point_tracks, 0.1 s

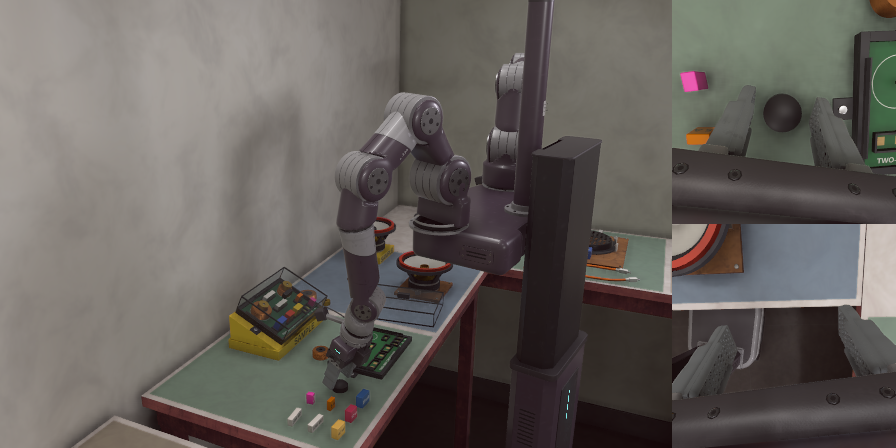R 462 20 1964, -32 85 42, 31 -32 89, 94. L 4 344 1456, -28 80 53, 63 -26 73, 51. Base. Camera 828, -2 -95 -32
0: (503.4, 195.5, 1.914)
1: (484.3, 235.9, 1.913)
2: (488.2, 223.6, 2.015)
10: (352.3, 337.4, 1.392)
11: (346.6, 368.4, 1.482)
12: (326.8, 382.0, 1.430)
base: (0.000, 0.000, 0.000)

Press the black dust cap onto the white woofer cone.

0: (503.3, 195.4, 1.915)
1: (484.3, 235.7, 1.914)
2: (488.2, 223.5, 2.016)
10: (352.9, 342.9, 1.397)
11: (347.2, 373.7, 1.485)
12: (327.5, 387.3, 1.434)
